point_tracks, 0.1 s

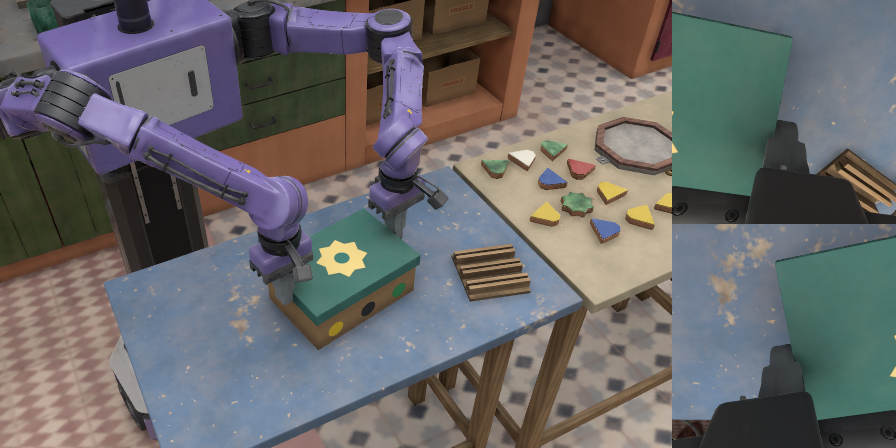R -90 121 1217, 0 74 67, 79 -41 45, 0. L 111 16 1331, 1 73 68, 79 -42 45, 0. Base. Camera 1010, -1 -73 -68
0: (279.5, 243.0, 1.136)
1: (278.3, 295.7, 1.212)
2: (287.9, 290.5, 1.221)
10: (396.7, 182.4, 1.250)
11: (397.5, 229.1, 1.336)
12: (389.5, 233.6, 1.327)
base: (0.000, 0.000, 0.000)

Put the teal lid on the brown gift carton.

0: (280.9, 248.8, 1.146)
1: (280.1, 299.8, 1.224)
2: (289.6, 294.5, 1.233)
10: (395.5, 188.3, 1.256)
11: (395.7, 234.0, 1.343)
12: (387.8, 238.5, 1.334)
